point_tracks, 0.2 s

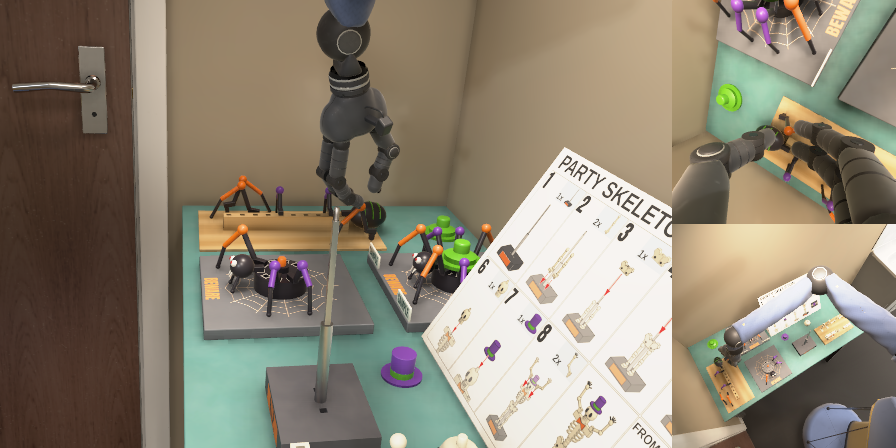R 44 -60 1151, 13 80 59, -83 41 -38, 22, tips 0 -23 176, 15 22 178, -15 21 178. Base. Camera 1276, 8 -92 -37
0: (353.7, 121.7, 1.080)
1: (372.1, 181.3, 1.159)
2: (351.3, 191.4, 1.143)
3: (0.000, -0.023, 0.176)
4: (0.015, 0.022, 0.178)
5: (-0.015, 0.021, 0.178)
base: (0.000, 0.000, 0.000)

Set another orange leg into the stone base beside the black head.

0: (353.9, 124.6, 1.082)
1: (372.3, 183.8, 1.161)
2: (351.5, 193.9, 1.145)
3: (0.000, -0.023, 0.177)
5: (-0.015, 0.022, 0.178)
